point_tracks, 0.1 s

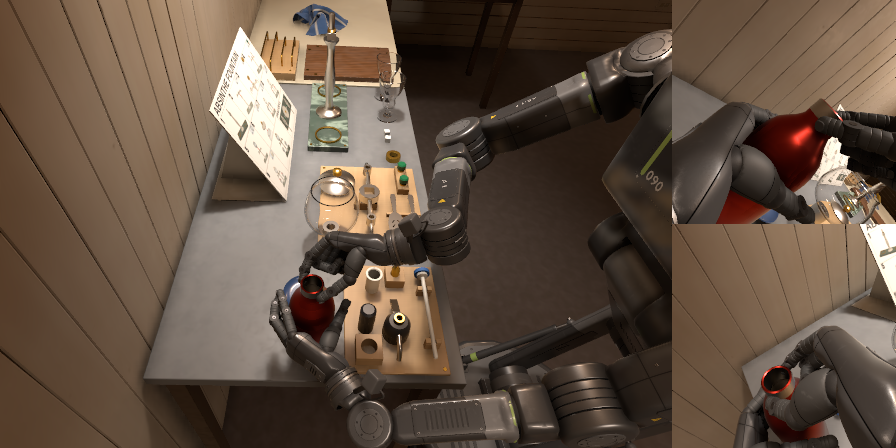R -36 101 685, -64 76 4, -68 -59 44, 18, tips 16 24 124, 15 69 125, 6 45 63, -10 43 56, -22 42 51. L -41 137 743, 3 -74 68, 99 13 10, 96, tips 15 12 123, 21 -106 124, 4 -106 125, -13 -107 122, -28 -104 102. Base. Camera 762, 4 -67 -74
0: (360.5, 228.8, 0.680)
1: (320.7, 292.8, 0.676)
2: (305.4, 277.4, 0.693)
3: (0.016, 0.024, 0.124)
4: (0.015, 0.069, 0.125)
5: (0.006, 0.045, 0.063)
6: (-0.010, 0.043, 0.056)
7: (-0.022, 0.042, 0.051)
10: (306.6, 365.9, 0.661)
11: (344.2, 304.1, 0.748)
12: (279.1, 296.5, 0.737)
13: (0.015, 0.012, 0.123)
14: (0.021, -0.106, 0.124)
15: (0.004, -0.106, 0.125)
16: (-0.013, -0.107, 0.122)
17: (-0.028, -0.104, 0.102)
base: (0.000, 0.000, 0.000)

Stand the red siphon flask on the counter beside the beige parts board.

0: (360.4, 229.2, 0.681)
1: (317.6, 290.1, 0.680)
2: (308.3, 280.8, 0.691)
3: (0.019, 0.046, 0.117)
4: (0.018, 0.047, 0.118)
6: (-0.010, 0.043, 0.055)
7: (-0.021, 0.042, 0.051)
10: (306.8, 365.4, 0.662)
11: (344.4, 303.7, 0.749)
12: (279.4, 296.1, 0.737)
